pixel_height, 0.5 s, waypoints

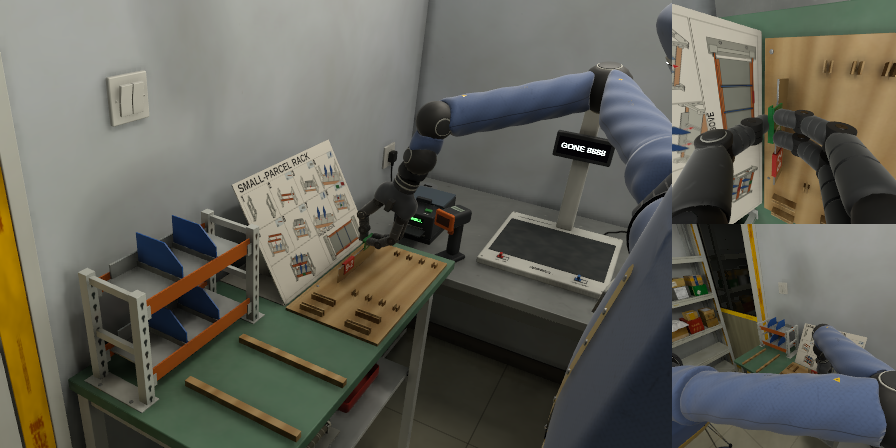R 143 703 1356, -32 93 18, 81 36 -47, 2, tips 0 -28 180, 15 -4 167, -15 -3 168. Base. Camera 769, 3 44 90, 100 -6 0

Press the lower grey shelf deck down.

R359251086504500505498t500508498i500497500m500497496 B500500500
